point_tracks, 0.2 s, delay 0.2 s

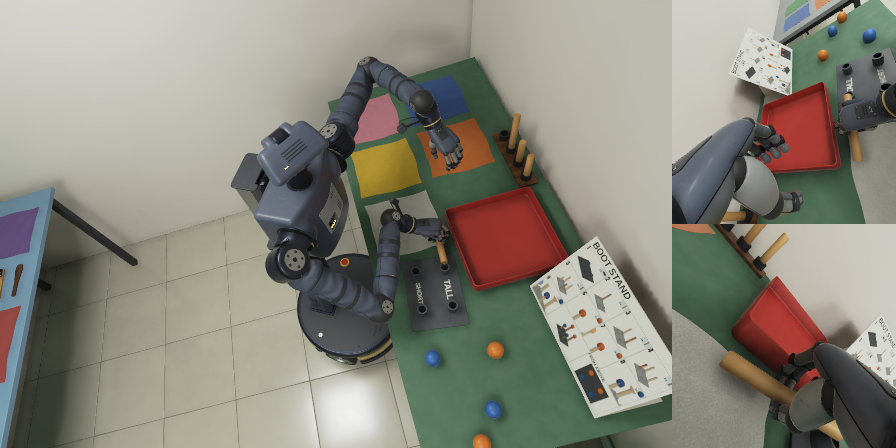R 369 51 1609, 47 59 65, 88 -36 -31, 18, tips 15 30 124, 24 64 125, 6 63 125, -10 40 62, -21 39 56. L 356 -209 1484, 21 50 84, -58 -63 52, 50, tips 14 -14 124, 21 -79 126, 4 -79 125, -12 -80 122, -28 -82 110. Base. Camera 1489, -21 -50 -84
0: (425.7, 217.1, 1.531)
1: (431.8, 238.9, 1.615)
2: (441.9, 235.2, 1.603)
3: (0.015, 0.030, 0.124)
4: (0.024, 0.064, 0.125)
5: (0.006, 0.063, 0.125)
6: (-0.010, 0.040, 0.062)
7: (-0.021, 0.039, 0.056)
10: (441.0, 136.9, 1.382)
11: (434.2, 154.8, 1.502)
12: (448.8, 166.4, 1.465)
13: (0.014, -0.014, 0.124)
14: (0.021, -0.079, 0.126)
15: (0.004, -0.079, 0.125)
16: (-0.012, -0.080, 0.122)
17: (-0.028, -0.082, 0.110)
base: (0.000, 0.000, 0.000)

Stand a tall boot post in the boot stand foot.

0: (425.7, 216.1, 1.524)
1: (433.7, 237.2, 1.606)
2: (440.0, 234.9, 1.599)
3: (0.016, 0.044, 0.120)
4: (0.023, 0.058, 0.123)
5: (0.005, 0.056, 0.122)
6: (-0.010, 0.041, 0.058)
7: (-0.021, 0.040, 0.053)
10: (440.9, 136.9, 1.382)
11: (434.1, 154.8, 1.502)
12: (448.8, 166.5, 1.465)
13: (0.015, -0.014, 0.124)
14: (0.021, -0.079, 0.125)
